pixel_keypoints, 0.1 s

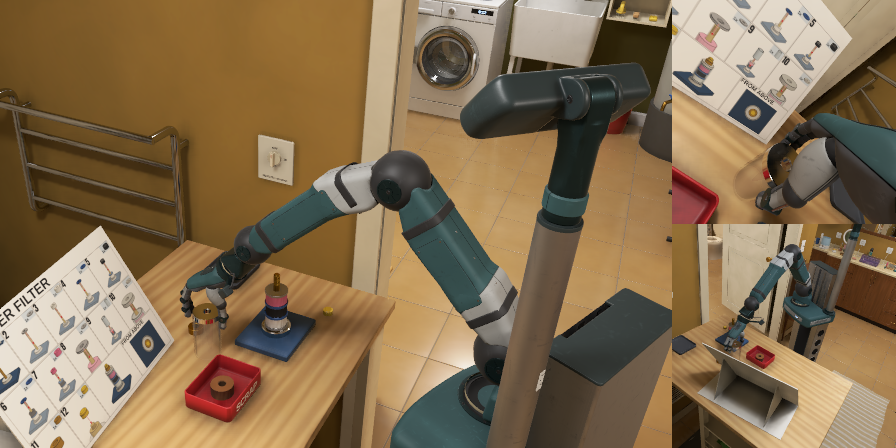R -274 195 1488, -5 87 50, -88 -27 38, 70, tips 16 5 125, 21 89 126, 4 91 125. Base. Camera 1020, 5 -87 -50

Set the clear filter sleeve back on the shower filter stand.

R367569502388651501352629503t500499500i500501500m500499500
